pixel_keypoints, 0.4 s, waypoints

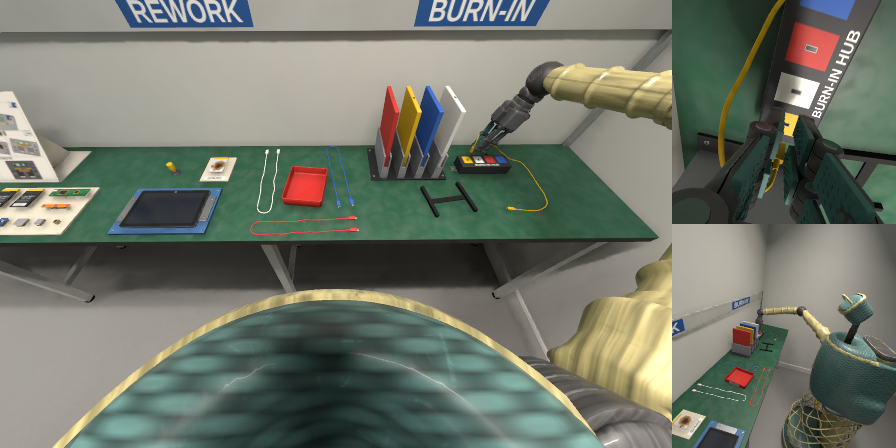R 539 -290 830, -30 57 77, -1 80 -60, 12. Base. Camera 608, 0 -58 -81

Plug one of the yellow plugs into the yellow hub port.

R670339506641381502643387510 B500500500
